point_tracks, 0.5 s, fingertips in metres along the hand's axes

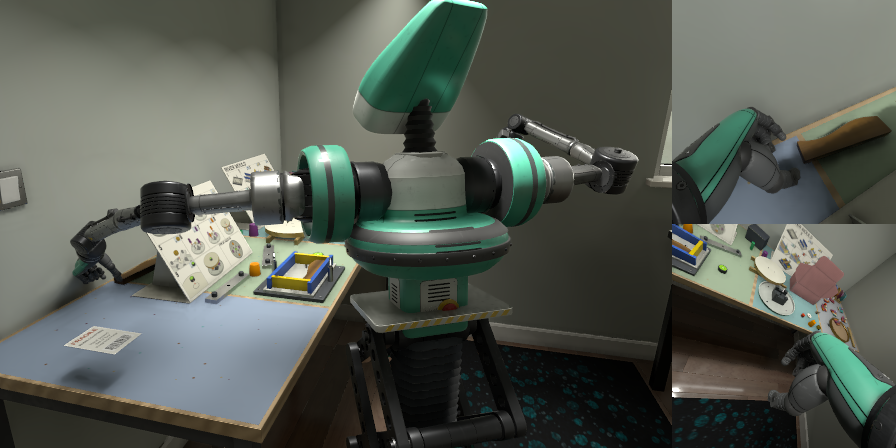R 457 -126 1466, -1 96 29, -81 -18 56, 27, tips 16 18 124, 15 76 125, 6 44 74, -10 40 66, -22 39 60. L -634 148 1280, 27 67 69, 92 4 -39, 30, tips 15 -16 124, 15 -78 125, 6 -44 74, -10 -40 66, -21 -39 60. Base. Camera 546, 0 -96 -29
0: (481.2, 146.2, 1.431)
1: (484.5, 184.7, 1.453)
2: (470.3, 182.8, 1.479)
3 thumb: (0.016, 0.018, 0.124)
4 index: (0.015, 0.076, 0.125)
5 middle: (0.006, 0.044, 0.074)
6 ring: (-0.010, 0.040, 0.066)
7 little: (-0.022, 0.039, 0.060)
10: (81.2, 248.7, 1.197)
11: (115.5, 276.4, 1.270)
12: (102.6, 275.0, 1.290)
13 thumb: (0.015, -0.016, 0.124)
14 index: (0.015, -0.078, 0.125)
15 middle: (0.006, -0.044, 0.074)
16 ring: (-0.010, -0.040, 0.066)
17 little: (-0.021, -0.039, 0.060)
base: (0.000, 0.000, 0.000)

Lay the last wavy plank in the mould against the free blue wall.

0: (481.2, 146.2, 1.431)
1: (484.4, 184.8, 1.453)
2: (470.2, 182.8, 1.479)
3 thumb: (0.015, 0.018, 0.124)
4 index: (0.015, 0.075, 0.125)
6 ring: (-0.010, 0.040, 0.065)
7 little: (-0.021, 0.039, 0.059)
10: (88.0, 248.1, 1.217)
11: (120.5, 275.4, 1.291)
12: (109.5, 274.2, 1.308)
13 thumb: (0.015, -0.019, 0.124)
14 index: (0.015, -0.074, 0.125)
15 middle: (0.006, -0.044, 0.075)
16 ring: (-0.011, -0.040, 0.066)
17 little: (-0.021, -0.040, 0.060)
